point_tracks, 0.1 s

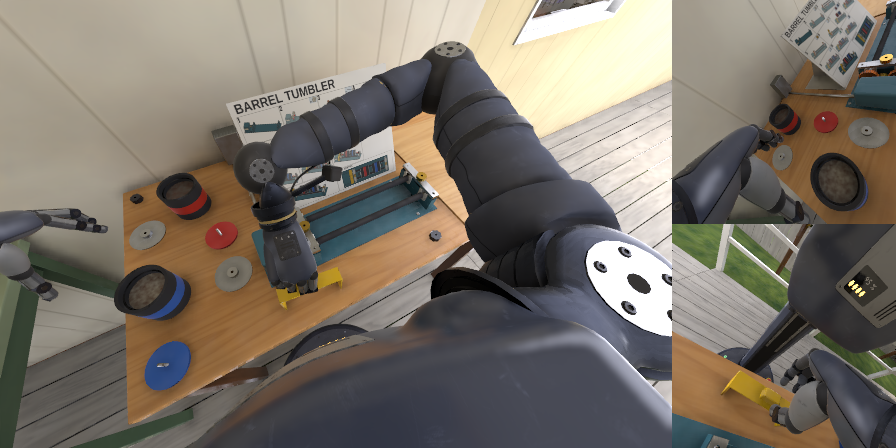R -57 102 438, 0 52 85, 35 80 -49, 17, tips 15 24 125, 15 69 125, 6 44 75, -10 40 66, -21 39 59. L -434 57 372, 0 52 85, -8 85 -52, 96, tips 15 12 123, 21 -106 124, 4 -106 125, -13 -107 122, -28 -104 102. Base. Camera 1387, 0 -52 -85
0: (297.2, 249.1, 0.336)
1: (303.1, 266.4, 0.447)
2: (308.5, 283.8, 0.429)
3: (0.015, 0.024, 0.125)
4: (0.015, 0.069, 0.125)
5: (0.006, 0.044, 0.075)
6: (-0.010, 0.040, 0.066)
7: (-0.021, 0.039, 0.059)
10: (-25.9, 217.8, 0.270)
11: (46.9, 292.4, 0.342)
12: (95.6, 227.1, 0.402)
13: (0.015, 0.012, 0.123)
14: (0.021, -0.106, 0.124)
15: (0.004, -0.106, 0.125)
16: (-0.013, -0.107, 0.122)
17: (-0.028, -0.104, 0.102)
base: (0.000, 0.000, 0.000)

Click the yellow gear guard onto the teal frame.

0: (299.2, 253.4, 0.350)
1: (304.4, 269.2, 0.461)
2: (309.8, 286.2, 0.443)
5: (0.006, 0.043, 0.075)
10: (-25.8, 217.8, 0.270)
11: (46.9, 292.4, 0.342)
12: (95.7, 227.1, 0.402)
